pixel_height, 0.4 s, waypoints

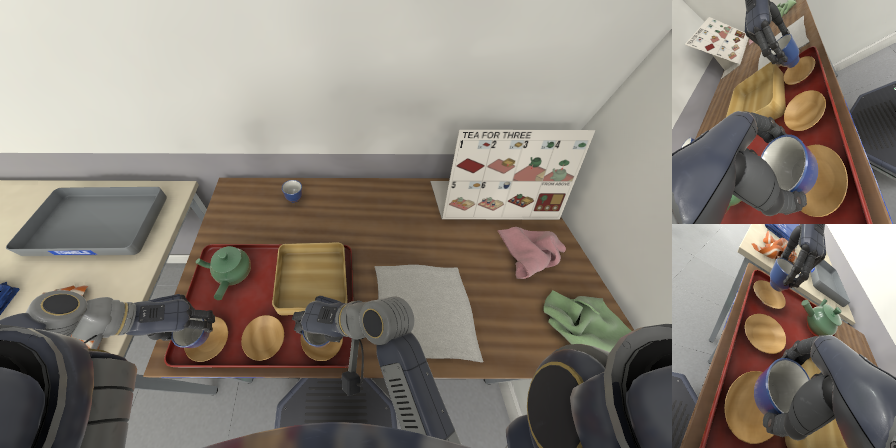R -38 627 136, -4 100 1, -95 -4 31, 62, tips 15 11 124, 24 87 125, 6 89 126, -10 43 56, -22 42 51. L -337 627 140, 6 100 2, -95 6 -30, 63, tips 15 -7 125, 24 -85 126, 6 -85 125, -10 -43 56, -22 -42 51. Base. Head 0 54. Camera 731, 0 81 58, 100 0 0

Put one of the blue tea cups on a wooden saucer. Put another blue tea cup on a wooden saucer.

R319334083500500500485t501515498i500492500m500493499r500500500l501499500 L194332084500500500486t500484499i499508500m500507499r500500500l501501501 B500500500
